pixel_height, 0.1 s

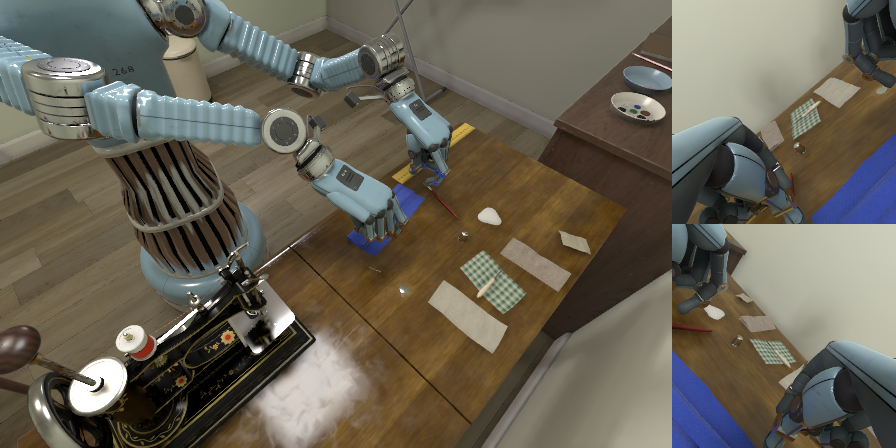R 71 516 383, 1 100 1, 91 0 -41, 7, tips 17 67 127, 16 111 127, 6 70 82, -9 63 72, -20 61 62. L 182 518 527, 0 100 0, -67 0 74, 7, tips 17 -67 127, 16 -110 127, 7 -70 81, -9 -63 72, -20 -61 62. Camera 592, 0 80 60, 100 0 0

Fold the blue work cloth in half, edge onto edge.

R373227077499501500498t499501500i500500500m500499500r500500499l501500500 L421173074500500500499t500499500i500500500m500501501r500500500l500500500
